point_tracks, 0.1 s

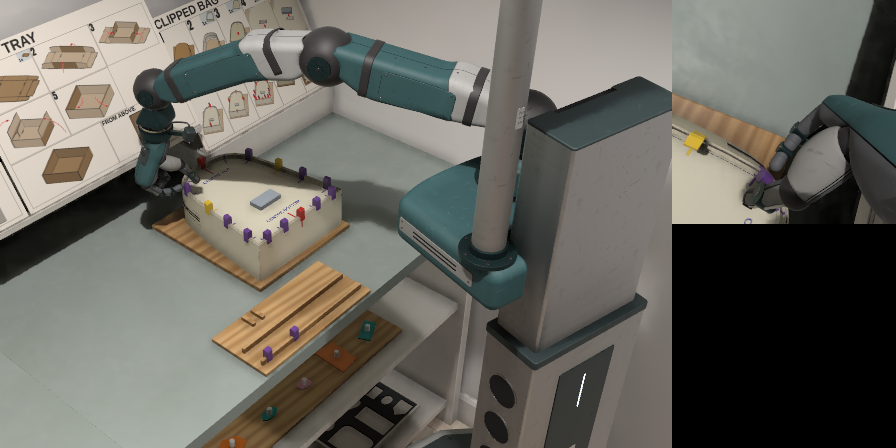R -317 -65 1857, 44 46 77, -73 68 1, 20, tips 22 4 125, 20 38 112, 6 40 64. Base. Camera 1979, 1 -80 -60
0: (139.6, 159.2, 1.764)
1: (183.2, 183.4, 1.856)
2: (168.5, 197.0, 1.857)
3: (0.022, 0.004, 0.125)
4: (0.020, 0.038, 0.112)
5: (0.006, 0.040, 0.064)
base: (0.000, 0.000, 0.000)

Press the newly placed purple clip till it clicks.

0: (139.6, 159.3, 1.764)
1: (182.8, 183.8, 1.856)
2: (168.9, 196.7, 1.857)
3: (0.020, 0.006, 0.125)
4: (0.020, 0.038, 0.111)
5: (0.005, 0.040, 0.063)
